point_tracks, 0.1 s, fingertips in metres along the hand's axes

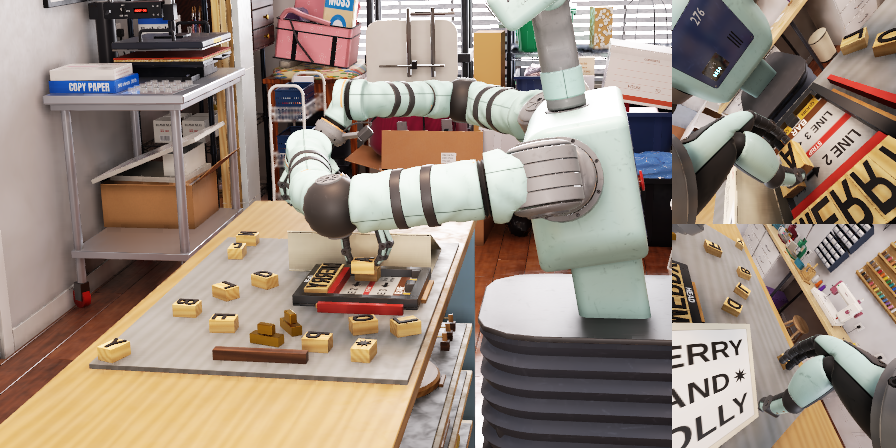R -53 -50 2108, 3 97 26, -95 11 -29, 53, tips 13 7 105, 18 72 106, 3 72 106. L 50 59 1919, 4 96 28, -97 -3 23, 35, tips 12 -13 104, 17 -61 105, 4 -61 106. Base. Camera 617, -3 -97 -26
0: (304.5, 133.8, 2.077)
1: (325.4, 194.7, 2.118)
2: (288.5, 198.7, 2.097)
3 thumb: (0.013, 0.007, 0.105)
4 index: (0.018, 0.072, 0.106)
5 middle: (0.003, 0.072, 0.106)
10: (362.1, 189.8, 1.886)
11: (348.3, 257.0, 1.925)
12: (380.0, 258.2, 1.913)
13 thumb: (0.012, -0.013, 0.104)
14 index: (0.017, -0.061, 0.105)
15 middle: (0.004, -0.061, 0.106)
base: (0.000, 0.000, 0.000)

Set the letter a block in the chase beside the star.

0: (304.4, 133.8, 2.077)
1: (325.5, 194.7, 2.118)
2: (288.3, 198.7, 2.097)
10: (363.1, 194.8, 1.889)
11: (353.3, 261.8, 1.928)
12: (376.4, 262.8, 1.919)
13 thumb: (0.013, -0.025, 0.103)
14 index: (0.017, -0.054, 0.104)
15 middle: (0.004, -0.056, 0.104)
